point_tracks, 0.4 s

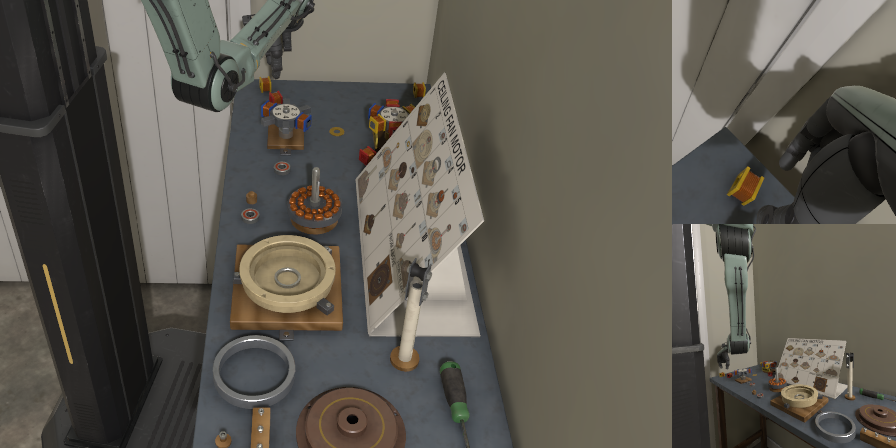R -148 -375 1842, -4 75 66, -26 -64 72, 25, tips 20 25 148, 19 87 150, 8 53 89, -13 49 80. Base. Camera 1019, 5 -75 -66
0: (271.8, 16.3, 1.763)
1: (274.2, 68.5, 1.825)
2: (270.3, 58.9, 1.858)
3: (0.020, 0.025, 0.148)
4: (0.019, 0.087, 0.150)
5: (0.008, 0.053, 0.089)
6: (-0.013, 0.049, 0.080)
base: (0.000, 0.000, 0.000)

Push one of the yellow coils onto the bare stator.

0: (269.7, 22.7, 1.772)
1: (271.9, 74.1, 1.835)
2: (268.0, 64.3, 1.868)
6: (-0.013, 0.048, 0.079)
